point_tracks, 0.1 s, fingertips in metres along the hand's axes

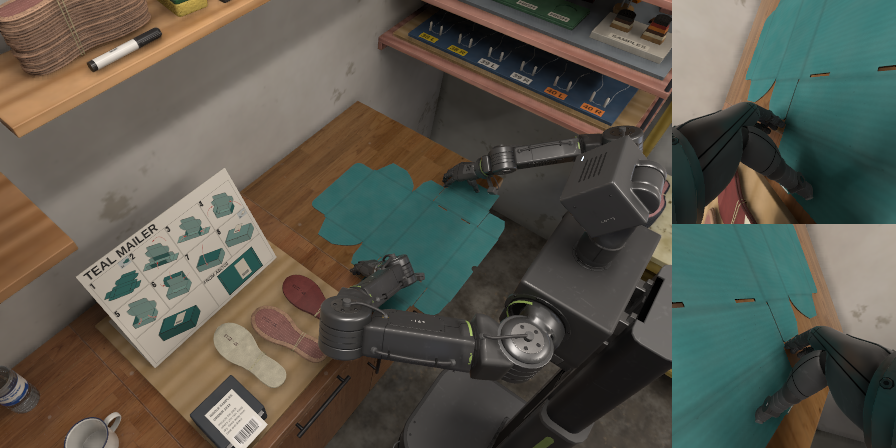R 397 -117 1558, 13 41 90, -95 -22 24, 81, tips 13 -11 103, 18 89 104, 4 90 105, -11 90 102, -24 88 86. L 90 166 1334, -19 70 69, 36 70 -62, 81, tips 13 11 103, 16 -84 105, 3 -89 105, -11 -90 102, -24 -88 86. Base. Camera 2082, 1 -61 -79
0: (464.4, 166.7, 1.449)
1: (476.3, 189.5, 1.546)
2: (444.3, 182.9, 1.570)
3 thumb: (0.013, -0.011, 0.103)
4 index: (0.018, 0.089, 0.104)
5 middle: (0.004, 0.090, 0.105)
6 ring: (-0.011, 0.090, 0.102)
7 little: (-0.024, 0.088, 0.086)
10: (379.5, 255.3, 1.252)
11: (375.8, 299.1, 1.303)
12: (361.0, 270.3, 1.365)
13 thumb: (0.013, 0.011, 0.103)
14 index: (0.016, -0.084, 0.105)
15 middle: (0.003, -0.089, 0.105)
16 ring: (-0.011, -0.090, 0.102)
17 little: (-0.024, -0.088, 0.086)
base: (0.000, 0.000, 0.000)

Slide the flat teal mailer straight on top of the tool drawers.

0: (464.2, 167.6, 1.452)
1: (475.7, 190.0, 1.549)
2: (446.1, 184.4, 1.572)
3 thumb: (0.013, -0.010, 0.103)
4 index: (0.020, 0.083, 0.106)
5 middle: (0.004, 0.088, 0.106)
10: (379.6, 256.2, 1.255)
11: (375.3, 298.7, 1.307)
12: (362.2, 273.3, 1.364)
13 thumb: (0.013, 0.010, 0.103)
14 index: (0.020, -0.074, 0.107)
15 middle: (0.004, -0.089, 0.105)
base: (-0.007, 0.010, -0.018)
